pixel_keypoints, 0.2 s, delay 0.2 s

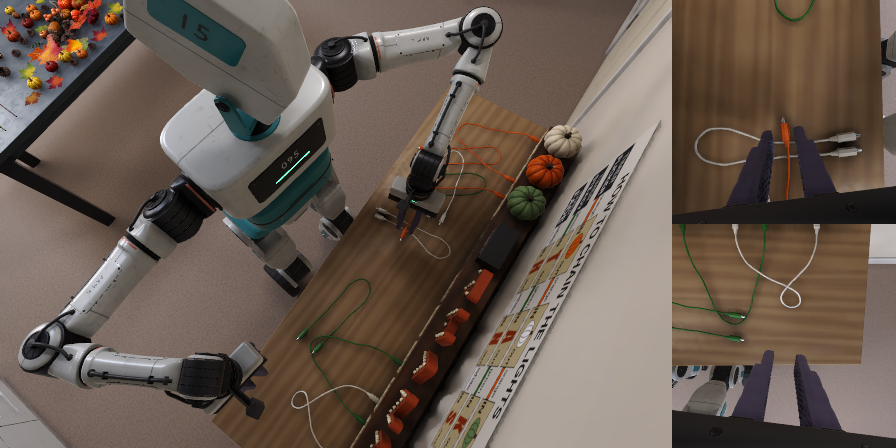R -173 331 850, 13 36 92, -69 70 -18, 26. L 196 7 1100, -3 53 85, -88 -41 22, 26. Base. Camera 1123, -9 -32 -94

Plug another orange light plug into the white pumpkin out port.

R399726500 L577466506561498505576508505
